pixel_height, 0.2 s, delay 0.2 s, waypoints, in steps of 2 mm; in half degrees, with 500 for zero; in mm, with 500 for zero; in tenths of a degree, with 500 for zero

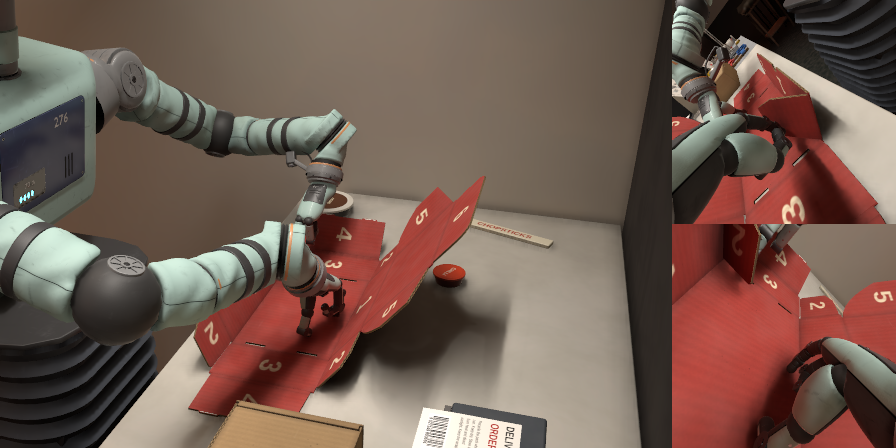R -20 662 997, 1 100 0, 63 -1 78, 37, tips 13 5 94, 13 73 95, 5 37 62. L -46 627 1187, 0 100 0, 27 0 96, 0, tips 28 -66 79, 24 -91 102, 5 -34 54. Base. Camera 1467, 0 44 90, 100 0 0

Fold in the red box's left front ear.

R322330396502500499485t507508502i499501500m500500499 L297260414500514500500t500499500i500497498m500500500 B500500500
